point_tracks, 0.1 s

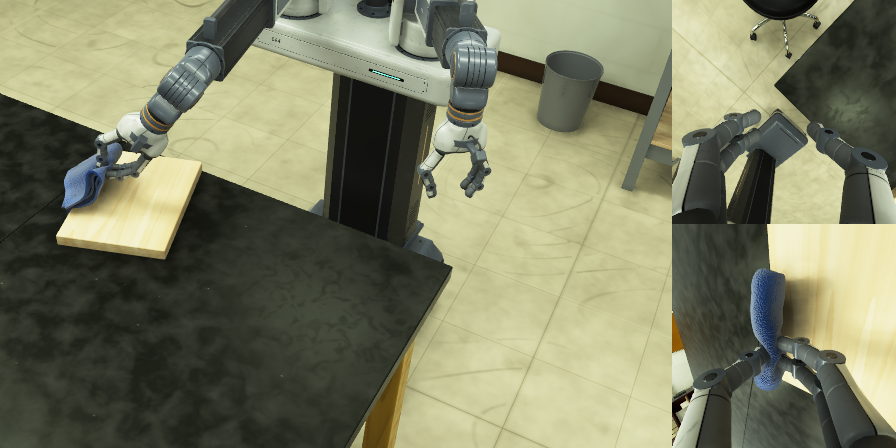R -420 -102 1625, -63 54 56, 77 53 35, 5, tips 0 -23 146, 12 0 145, -12 -2 145. L 203 -64 1527, -7 76 65, -96 12 -24, 50, tips 0 34 145, 12 -33 147, -12 -33 147. Camera 1106, 7 -76 -65
0: (144.7, 130.4, 1.558)
1: (107.1, 165.1, 1.621)
2: (118.3, 172.4, 1.629)
3: (0.000, -0.023, 0.146)
4: (0.012, 0.000, 0.145)
5: (-0.012, -0.002, 0.145)
10: (460.1, 130.7, 1.450)
11: (430.8, 189.1, 1.519)
12: (467.6, 184.6, 1.536)
13: (0.000, 0.034, 0.145)
14: (0.012, -0.033, 0.147)
15: (-0.012, -0.033, 0.147)

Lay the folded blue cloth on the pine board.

0: (162.0, 138.3, 1.564)
1: (124.9, 173.3, 1.628)
2: (134.0, 179.1, 1.635)
3: (0.000, -0.011, 0.141)
4: (0.012, -0.007, 0.142)
5: (-0.012, -0.011, 0.141)
10: (460.2, 130.7, 1.450)
11: (430.7, 189.1, 1.519)
12: (467.8, 184.6, 1.536)
15: (-0.012, -0.034, 0.147)
